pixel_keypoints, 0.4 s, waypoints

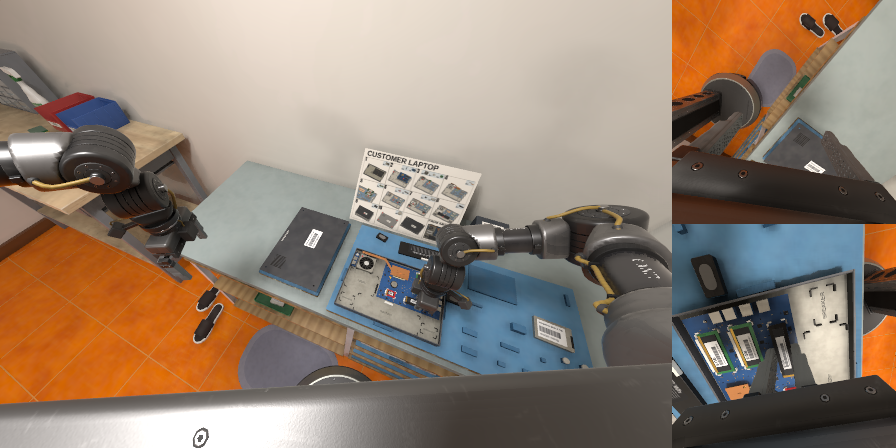R 262 247 705, 0 62 78, -38 72 -58, 21. L -361 77 571, 0 62 78, -5 -78 62, 110. Base. Camera 1582, 0 -62 -78

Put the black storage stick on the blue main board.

R593595517582610511580624519 L331500500 B500500500
